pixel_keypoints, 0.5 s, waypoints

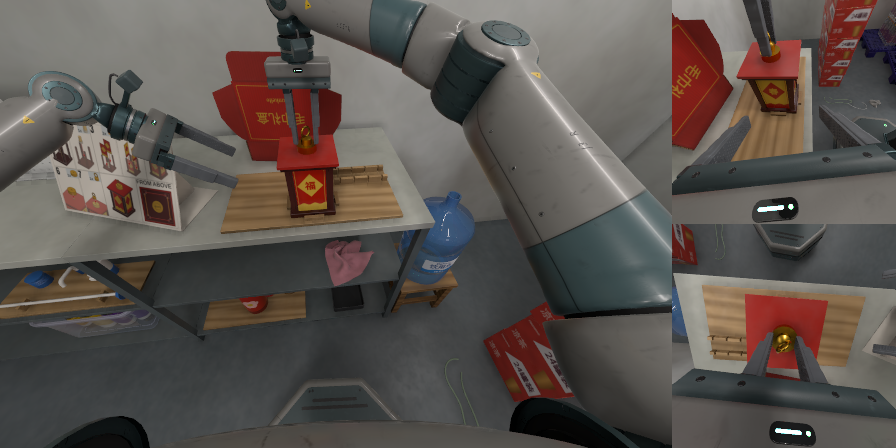R -77 -219 570, 0 67 74, -100 3 -3, 40. L -254 -142 539, 72 24 65, 33 71 -63, 128. Base. Camera 1350, 0 -67 -74

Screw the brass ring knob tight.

R464291499473370498465371501 L334375500 B500500500
